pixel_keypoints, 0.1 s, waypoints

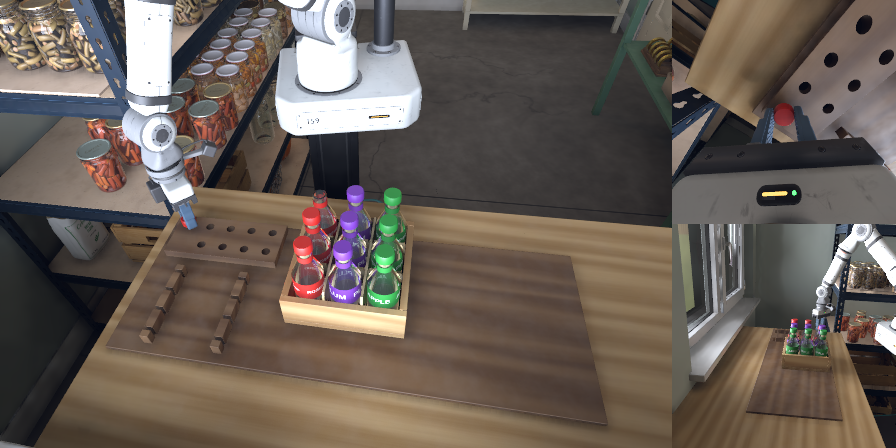R -312 -13 934, 5 69 72, 57 58 -59, 28. Camera 702, -5 -68 -73

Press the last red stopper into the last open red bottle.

R332396453350463450353470467
